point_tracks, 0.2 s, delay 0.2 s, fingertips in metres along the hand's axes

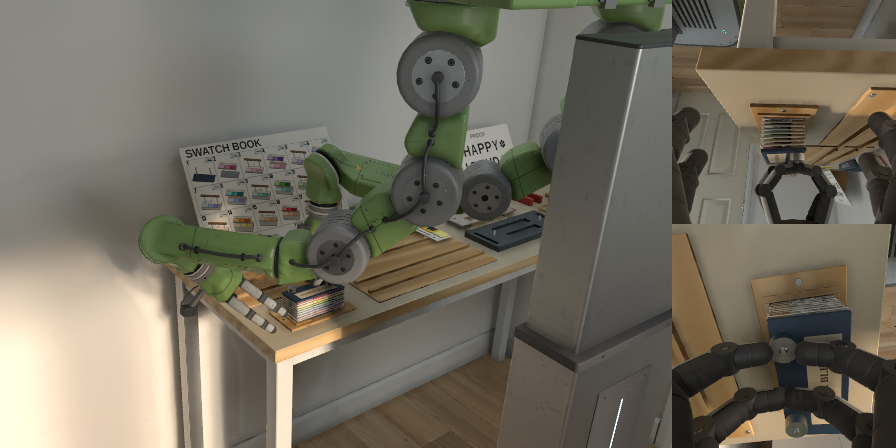R -43 123 1406, -10 93 35, 51 35 -79, 14, tips 19 -15 130, 18 15 130, -18 6 130, -18 -6 130. L -155 154 1297, 54 50 68, -60 -33 73, 126, tips 18 72 147, 18 -72 147, -18 -71 147, -18 71 147. Base. Camera 711, 4 -92 -39
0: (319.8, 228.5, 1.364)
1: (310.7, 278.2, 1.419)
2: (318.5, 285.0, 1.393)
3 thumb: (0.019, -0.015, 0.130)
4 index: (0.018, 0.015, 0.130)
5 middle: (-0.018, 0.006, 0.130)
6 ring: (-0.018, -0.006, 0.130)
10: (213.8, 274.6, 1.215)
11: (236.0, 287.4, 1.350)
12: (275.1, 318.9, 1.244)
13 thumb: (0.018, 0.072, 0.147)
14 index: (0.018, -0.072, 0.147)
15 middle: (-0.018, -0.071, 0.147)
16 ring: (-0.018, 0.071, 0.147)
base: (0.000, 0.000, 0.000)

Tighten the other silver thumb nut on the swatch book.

0: (319.8, 228.6, 1.364)
1: (312.3, 279.7, 1.414)
2: (316.9, 283.7, 1.398)
3 thumb: (0.019, 0.001, 0.120)
4 index: (0.018, -0.009, 0.115)
5 middle: (-0.018, -0.014, 0.114)
6 ring: (-0.018, 0.015, 0.115)
10: (213.9, 274.5, 1.215)
11: (236.1, 287.4, 1.350)
12: (275.2, 318.9, 1.244)
